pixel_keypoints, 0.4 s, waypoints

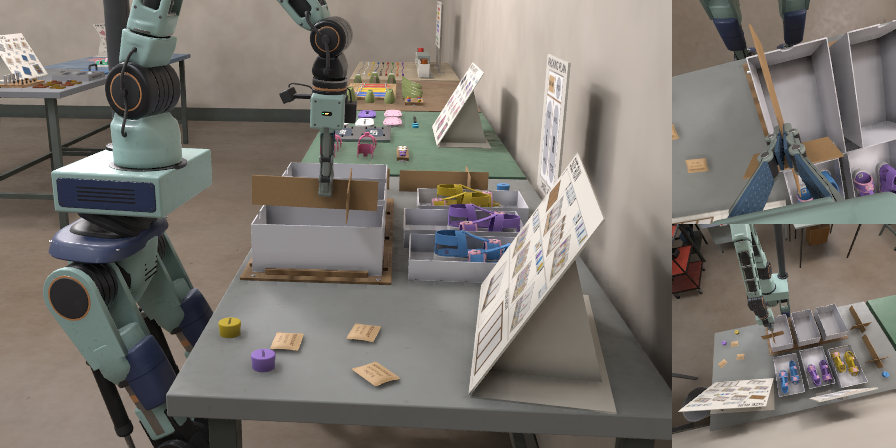R -19 -73 1472, -4 93 37, 7 -37 93, 1. Base. Camera 524, 0 -96 -29

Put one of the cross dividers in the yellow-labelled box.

R497346526494436529494432525
